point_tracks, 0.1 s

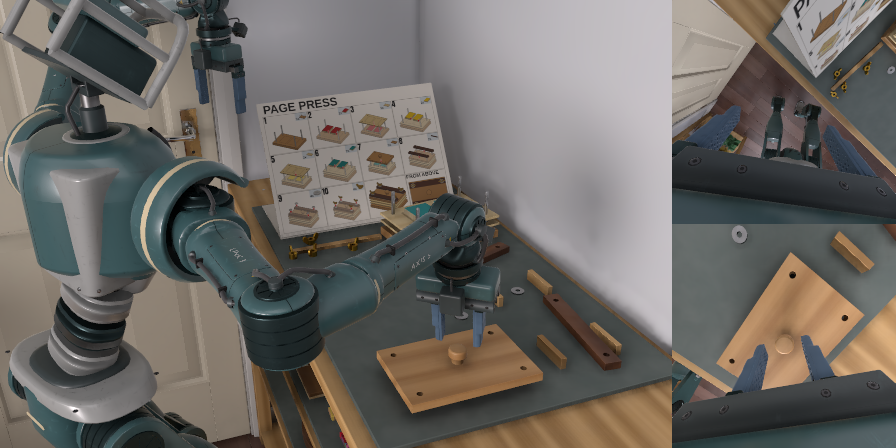R 184 164 1072, 12 81 58, 93 12 -36, 46. L -235 -250 1479, 4 90 43, 72 27 -63, 110. Base. Camera 708, -4 -90 -43
0: (456.6, 270.7, 1.003)
1: (436.6, 328.8, 1.084)
2: (479.9, 336.6, 1.061)
10: (214.2, 42.5, 1.428)
11: (241.1, 106.6, 1.438)
12: (201.6, 96.5, 1.520)
base: (0.000, 0.000, 0.000)

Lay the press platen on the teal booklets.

0: (455.3, 285.3, 1.013)
1: (435.7, 341.8, 1.094)
2: (478.6, 349.8, 1.071)
